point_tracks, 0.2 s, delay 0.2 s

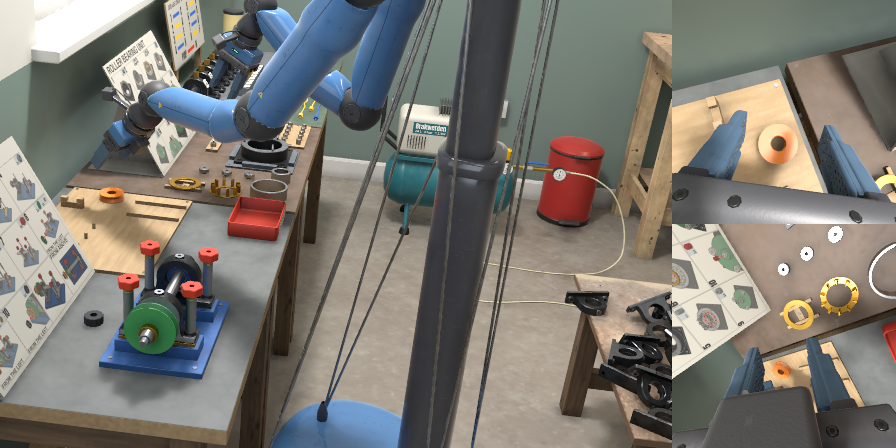R -262 -318 2074, -42 75 51, 79 58 -19, 44. L -505 -151 1990, -60 49 63, 55 -33 77, 70. Base. Camera 832, 9 -91 -41
0: (242.2, 43.3, 2.013)
1: (212.6, 79.5, 2.080)
2: (233.6, 94.5, 2.068)
10: (133.9, 125.6, 1.914)
11: (124.3, 150.5, 2.024)
12: (94.5, 161.2, 1.955)
base: (0.000, 0.000, 0.000)

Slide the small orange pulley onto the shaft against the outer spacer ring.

0: (242.3, 43.2, 2.013)
1: (212.7, 79.4, 2.080)
2: (233.7, 94.5, 2.068)
10: (134.5, 130.0, 1.927)
11: (124.9, 155.3, 2.037)
12: (94.7, 164.7, 1.967)
